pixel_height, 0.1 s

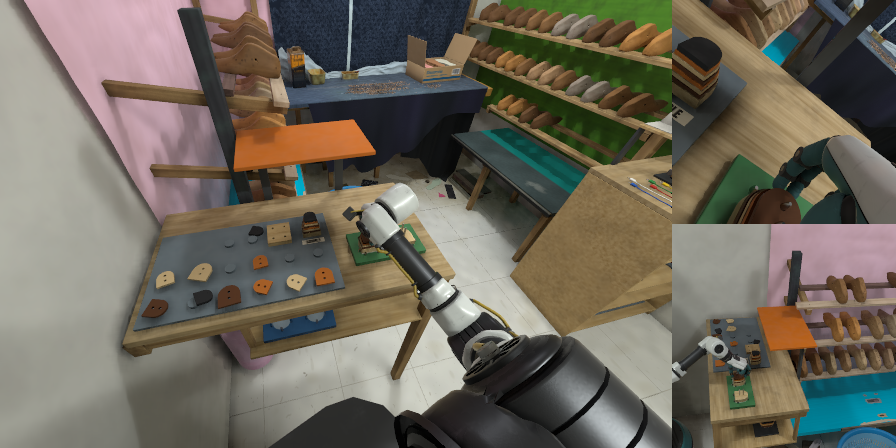R 95 560 545, 0 100 0, -21 0 98, 45, tips 15 15 125, 24 75 125, 7 76 126, -10 43 56, -22 42 51. Base. Head -31 44. Camera 624, 0 69 72, 100 0 0

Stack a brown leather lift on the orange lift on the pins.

R368233064500500500506t500496500i500504500m500504500r500499500l500500500
